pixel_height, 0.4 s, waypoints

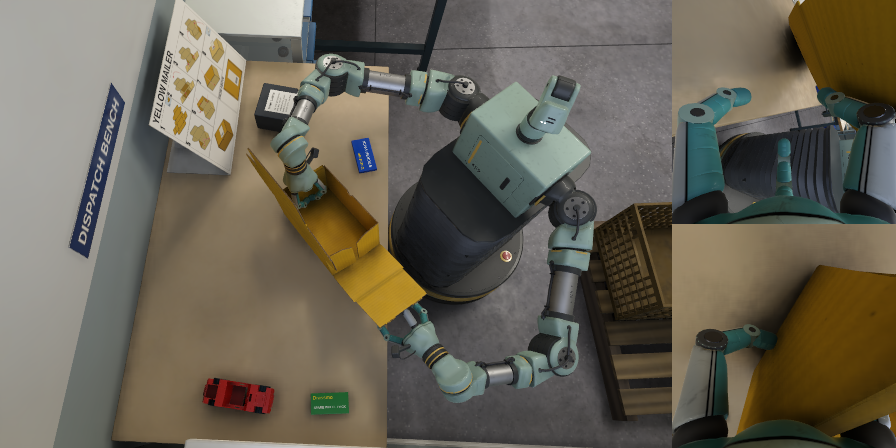R -68 1265 545, 15 96 -23, 53 -28 -80, 6, tips 0 -17 131, 11 5 129, -1 5 130. L 164 1216 227, -53 33 78, -18 -95 27, 84, tips 0 50 146, 43 -25 146, -44 -25 146. Base. Camera 1278, 1 94 35, 100 -1 0

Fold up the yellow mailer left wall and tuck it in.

R307202001507500503494t500512493i488495491m512489488 L377280087502499502501t500500500i500500500m500500500 B500500500
